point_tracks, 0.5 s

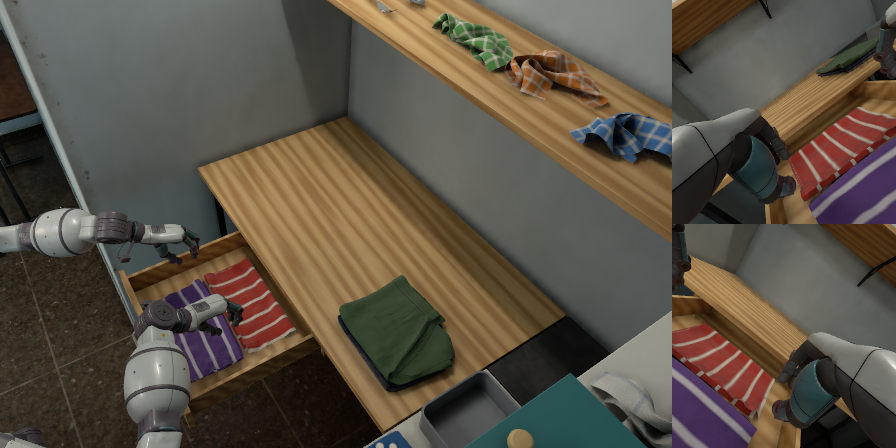R -318 287 1574, 24 58 78, 75 -62 23, 30, tips 21 33 153, 30 83 154, 6 83 155. L -476 101 1746, 25 59 77, -88 47 -7, 30, tips 22 -33 153, 29 -82 155, 6 -83 154. Base. Camera 2212, 2 -70 -71
0: (205.7, 303.9, 1.480)
1: (216.6, 329.4, 1.568)
2: (230.5, 317.8, 1.579)
3: (0.021, 0.033, 0.153)
4: (0.030, 0.083, 0.154)
5: (0.006, 0.083, 0.155)
10: (166.0, 233.2, 1.653)
11: (177.2, 258.6, 1.744)
12: (191.4, 251.2, 1.748)
13: (0.022, -0.033, 0.153)
14: (0.029, -0.082, 0.155)
15: (0.006, -0.083, 0.154)
base: (0.000, 0.000, 0.000)

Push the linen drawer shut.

0: (206.8, 300.6, 1.463)
1: (215.5, 325.4, 1.553)
2: (229.7, 313.9, 1.566)
3: (0.021, 0.034, 0.153)
5: (0.006, 0.083, 0.154)
10: (165.7, 228.0, 1.640)
11: (176.0, 254.3, 1.730)
12: (190.6, 247.0, 1.734)
13: (0.022, -0.032, 0.154)
14: (0.030, -0.082, 0.154)
